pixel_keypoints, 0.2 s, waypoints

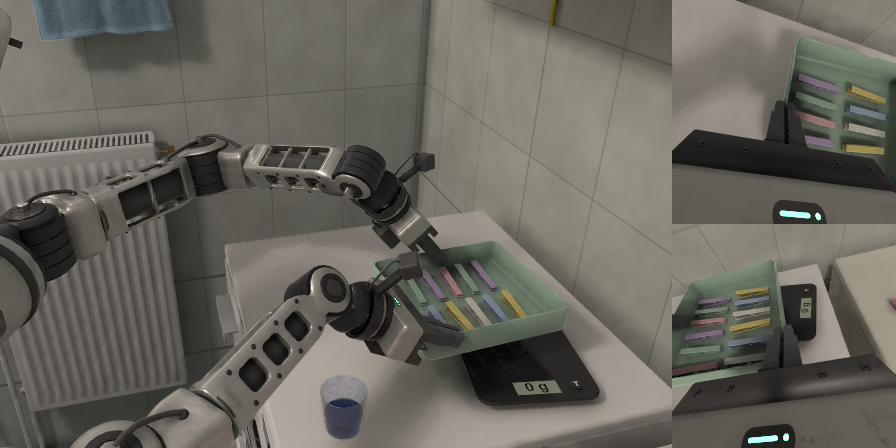R 150 146 841, 82 29 49, 33 45 -83, 2. L 158 47 1028, 60 58 55, 33 45 -83, 2. Camera 625, 0 -88 -47

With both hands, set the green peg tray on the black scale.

R564649497633678489639690493 L584490492628561491623553487
